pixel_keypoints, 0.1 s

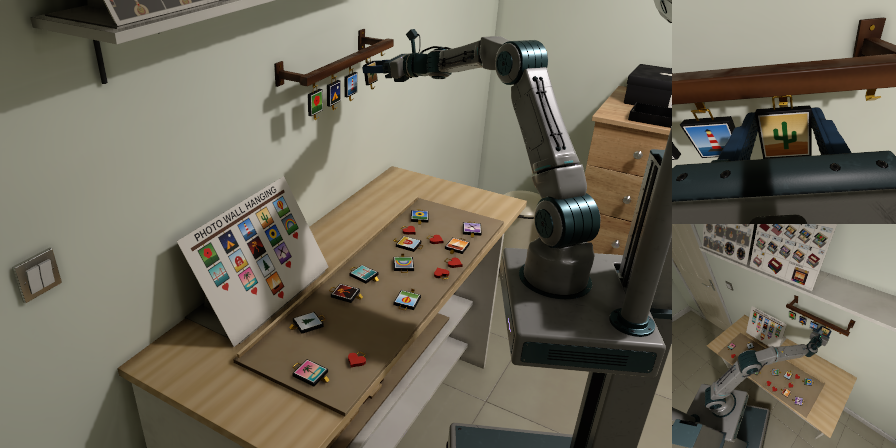R 110 -476 1920, -82 -10 56, 54 -43 72, 57. Base. Camera 1061, -1 -86 -50

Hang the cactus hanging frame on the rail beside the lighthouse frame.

R568268504528271505539263501 B500500500
